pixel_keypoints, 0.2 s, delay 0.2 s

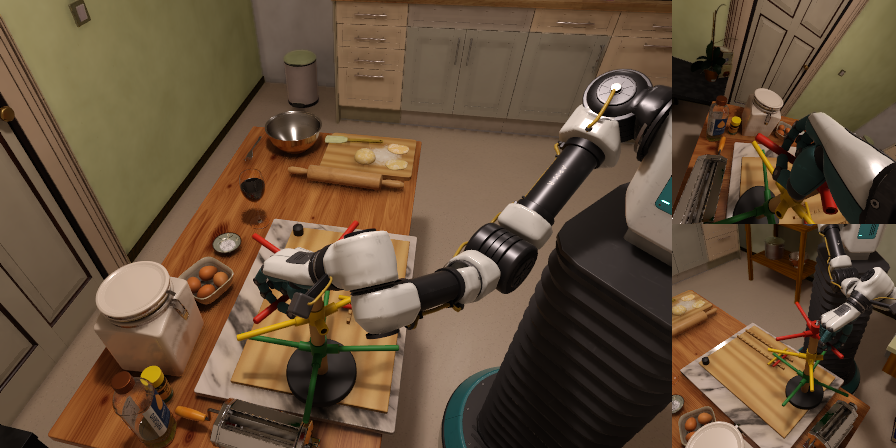R -96 134 720, -23 71 66, -77 -55 32, 0, tips 20 36 106, 20 56 108, 7 45 63, -11 43 56, -22 42 51. Base. Camera 1712, -3 -73 -69

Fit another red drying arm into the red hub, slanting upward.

R483594491444622509437606498t500515491i502485490m500500500r500500500l500500500 B500500500
